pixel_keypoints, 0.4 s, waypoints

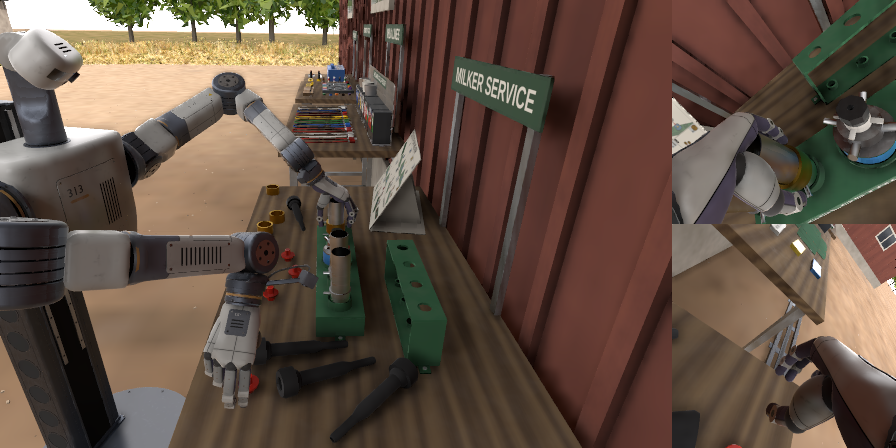R -155 268 691, -13 89 43, -4 43 -90, 36, tips 15 21 125, 24 72 126, 6 72 125, -10 40 66, -22 39 59. L -1 -4 1203, -1 90 44, -100 0 -3, 65, tips 15 -7 125, 21 -87 126, 4 -87 126, -13 -87 121, -28 -89 109. Base. Camera 641, 1 -90 -43

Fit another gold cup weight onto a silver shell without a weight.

R408656500409720503401763496t500499499i500500500m500500500r500500500l500500500 L498391468481453470514453470t500502500i500498500m500499500r500498500l500498499
